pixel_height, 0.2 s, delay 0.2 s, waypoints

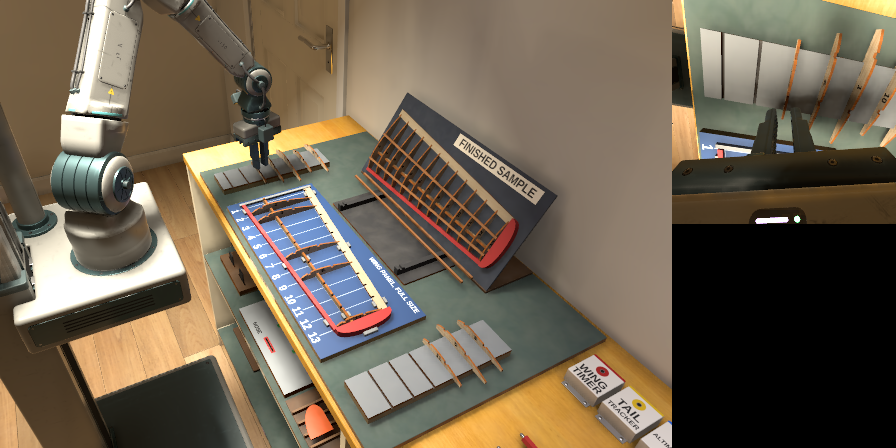R -181 726 1172, 1 100 -1, 72 0 69, 15. Base. Camera 801, 1 62 79, 100 -2 0

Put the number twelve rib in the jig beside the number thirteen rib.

R255156072500531500500 B500500500
